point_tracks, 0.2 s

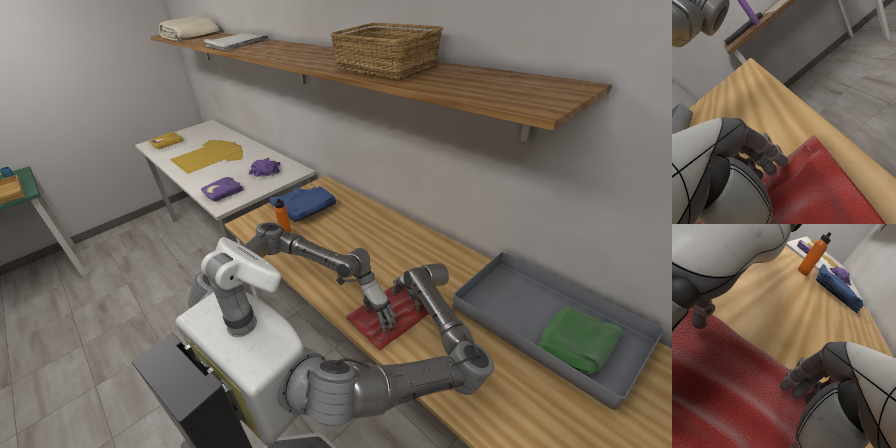R 268 291 1419, 8 80 60, -58 -45 68, 92, tips 10 -3 134, 25 105 136, 6 106 136, -12 106 131. L 148 348 1358, 11 82 56, -58 -41 71, 92, tips 10 3 134, 25 -105 136, 7 -105 136, -11 -106 132. Base. Camera 1131, -9 -81 -58
0: (405.8, 276.4, 1.347)
1: (415.3, 307.5, 1.381)
2: (394.6, 290.1, 1.457)
3: (0.010, -0.003, 0.134)
4: (0.025, 0.105, 0.136)
5: (0.006, 0.106, 0.136)
6: (-0.012, 0.106, 0.131)
10: (373.6, 294.6, 1.290)
11: (365.5, 309.0, 1.397)
12: (385.4, 327.1, 1.318)
13: (0.010, 0.003, 0.134)
14: (0.025, -0.105, 0.136)
15: (0.007, -0.105, 0.136)
16: (-0.011, -0.106, 0.132)
base: (0.000, 0.000, 0.000)

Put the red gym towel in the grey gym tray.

0: (406.0, 276.6, 1.348)
1: (415.6, 307.6, 1.382)
2: (394.8, 290.2, 1.458)
3: (0.010, -0.004, 0.134)
10: (373.6, 294.8, 1.290)
11: (365.6, 309.2, 1.397)
12: (385.4, 327.2, 1.318)
16: (-0.011, -0.105, 0.132)
